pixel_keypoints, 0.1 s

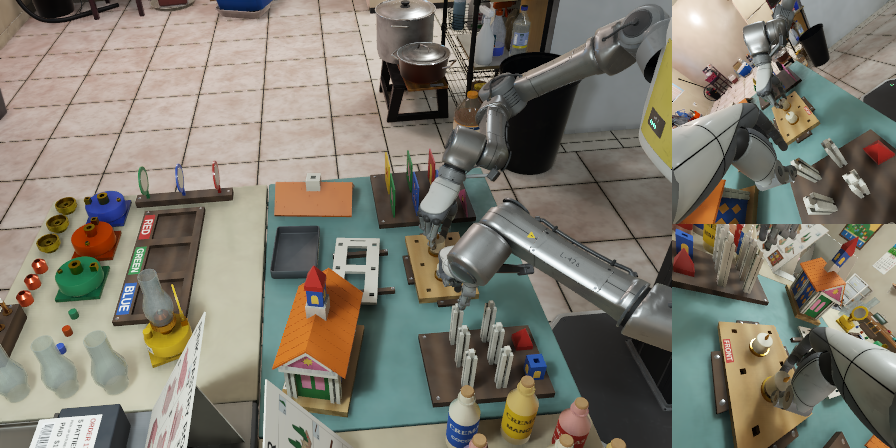R 244 38 1426, 5 77 64, -67 50 -55, 16, tips 15 28 134, 17 71 135, 7 49 68, -11 46 60. L 240 136 1152, 5 77 64, 7 64 -77, 14, tips 15 -30 134, 17 -73 135, 7 -47 80, -11 -44 71. Base. Camera 1008, -5 -77 -64

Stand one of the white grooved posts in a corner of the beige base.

R603463500603518497598525503t501516496i501484495m500500500r500500500 L627539503625618501621596505t499502501i500499500m500500500r500500500 B500500500
